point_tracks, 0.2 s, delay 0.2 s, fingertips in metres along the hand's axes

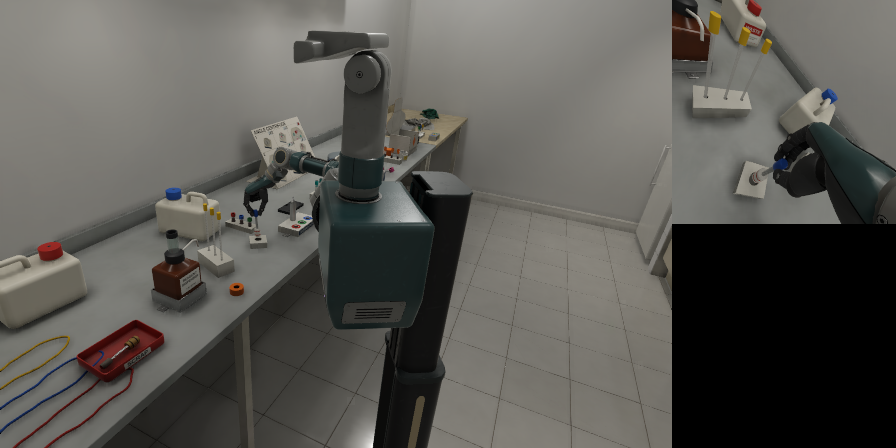R -279 -42 1469, -5 90 44, -100 -5 -2, 6, tips 15 37 124, 25 60 125, 6 56 125, -10 41 59, -21 40 53. Base. Camera 745, 5 -90 -43
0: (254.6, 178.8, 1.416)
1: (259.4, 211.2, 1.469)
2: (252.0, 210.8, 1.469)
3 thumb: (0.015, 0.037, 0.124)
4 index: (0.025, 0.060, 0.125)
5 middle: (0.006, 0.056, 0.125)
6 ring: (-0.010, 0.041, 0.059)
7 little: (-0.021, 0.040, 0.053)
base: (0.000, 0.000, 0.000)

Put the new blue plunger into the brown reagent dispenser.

0: (243.1, 156.7, 1.331)
1: (247.8, 191.9, 1.384)
2: (241.7, 191.6, 1.384)
3 thumb: (0.016, 0.051, 0.119)
4 index: (0.023, 0.052, 0.122)
5 middle: (0.005, 0.050, 0.122)
6 ring: (-0.010, 0.042, 0.057)
7 little: (-0.021, 0.041, 0.052)
